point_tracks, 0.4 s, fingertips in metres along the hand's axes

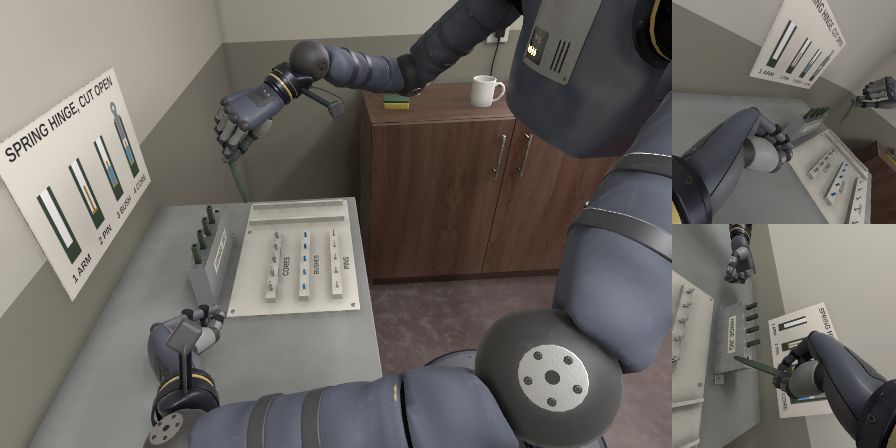R -191 -125 754, -56 68 48, -43 27 -86, 0, tips 16 36 125, 16 57 126, 6 44 68, -10 41 61, -22 40 55. L -170 127 577, 32 -24 91, 94 17 -29, 0, tips 14 -41 124, 21 -51 126, 4 -49 125, -12 -51 122, -28 -53 110. Base. Camera 499, -3 -81 -58
0: (261.1, 100.1, 0.696)
1: (233.5, 153.4, 0.763)
2: (226.4, 154.8, 0.745)
3 thumb: (0.016, 0.036, 0.125)
4 index: (0.016, 0.057, 0.126)
5 middle: (0.006, 0.044, 0.068)
6 ring: (-0.010, 0.041, 0.061)
7 little: (-0.022, 0.040, 0.055)
10: (149.9, 361.7, 0.467)
11: (219.1, 316.0, 0.574)
12: (206.8, 312.7, 0.580)
13 thumb: (0.014, -0.041, 0.124)
14 index: (0.021, -0.051, 0.126)
15 middle: (0.004, -0.049, 0.125)
16 ring: (-0.012, -0.051, 0.122)
17 little: (-0.028, -0.053, 0.110)
base: (0.000, 0.000, 0.000)

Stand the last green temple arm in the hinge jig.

0: (265.0, 105.8, 0.673)
1: (218.6, 147.8, 0.727)
2: (214.4, 151.4, 0.709)
3 thumb: (0.017, 0.041, 0.124)
4 index: (0.016, 0.053, 0.124)
6 ring: (-0.010, 0.040, 0.061)
13 thumb: (0.015, -0.043, 0.123)
14 index: (0.020, -0.048, 0.124)
15 middle: (0.004, -0.049, 0.124)
17 little: (-0.027, -0.054, 0.110)
